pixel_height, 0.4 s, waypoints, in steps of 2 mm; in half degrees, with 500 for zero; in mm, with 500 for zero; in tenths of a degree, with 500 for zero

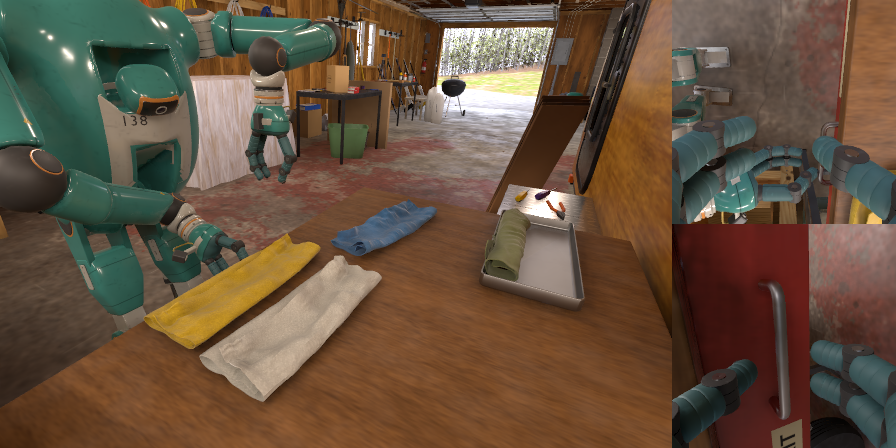R -174 411 637, 78 43 -45, -38 90 21, 34, tips 0 -26 145, 12 25 147, -12 25 146. L -133 231 770, 0 100 -1, 84 0 -54, 36, tips 0 27 145, 12 -26 147, -12 -26 147. Base. Camera 1138, 1 41 91, 100 -3 0

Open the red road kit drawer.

R248278361500500500501t500500500i500499500m500501501 L271173453500500500501t500500500i500500500m500500500 B500500500
